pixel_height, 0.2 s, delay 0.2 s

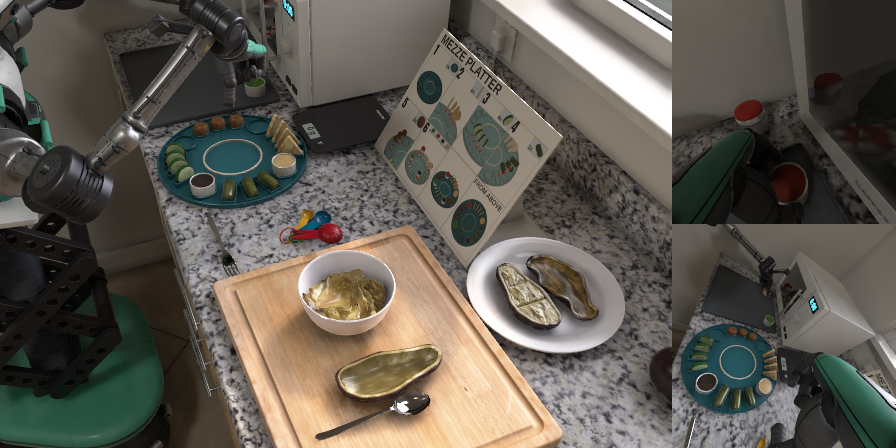R -178 683 1087, 0 100 0, 12 0 99, 29, tips 16 16 107, 16 78 108, 6 43 75, -10 41 66, -21 39 59. L -296 942 1783, 40 91 13, 32 -1 -95, 30, tips 15 -15 124, 15 -76 126, 7 -43 70, -10 -40 62, -21 -40 56. Base. Camera 973, 0 67 74, 100 0 0

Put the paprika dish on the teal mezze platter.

R235094290500500500499t500501500m500500500r500500499l500500500 L226033045500500500485t501484498i502516497m500500496r500500497l500500498 B500500500
